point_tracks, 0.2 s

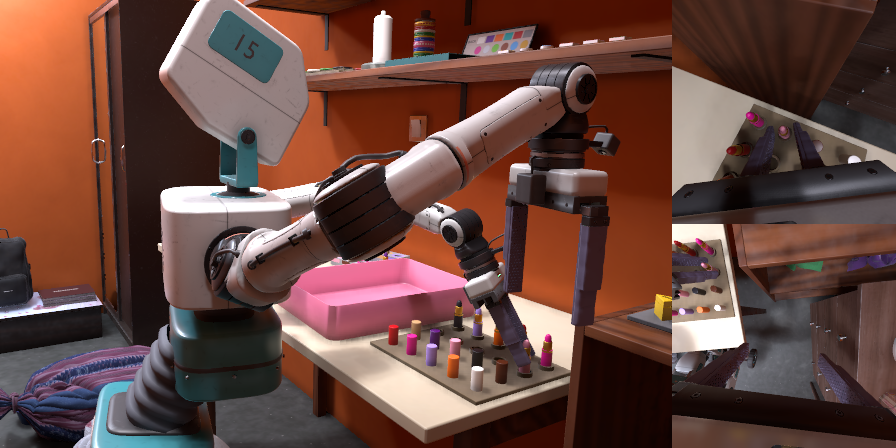R 266 94 749, -2 98 17, 30 17 -94, 128. L 345 240 1079, 43 90 -7, -46 15 -87, 35. Base. Camera 463, 2 -98 -17
0: (551.9, 203.3, 0.728)
1: (510.2, 281.4, 0.818)
2: (584.7, 315.3, 0.679)
10: (493.8, 294.3, 1.088)
11: (520.4, 359.0, 1.055)
12: (525.9, 348.7, 1.103)
base: (0.000, 0.000, 0.000)

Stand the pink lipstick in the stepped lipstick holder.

0: (552.0, 203.2, 0.728)
1: (510.2, 281.3, 0.818)
2: (584.7, 315.1, 0.679)
10: (493.7, 294.6, 1.088)
11: (520.4, 359.4, 1.055)
12: (525.8, 349.0, 1.103)
